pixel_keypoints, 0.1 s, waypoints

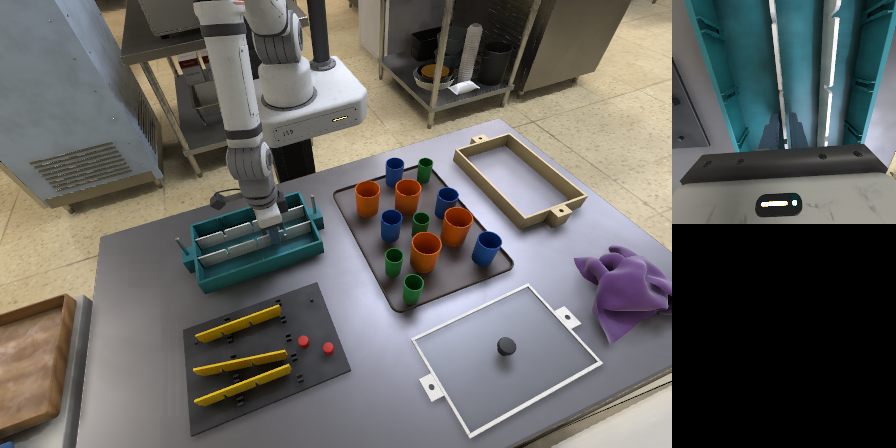R -144 27 800, 7 65 76, -36 -69 63, 14. Base. Camera 649, -7 -64 -76

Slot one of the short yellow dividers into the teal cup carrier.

R421449441435515447432500448 B500500500
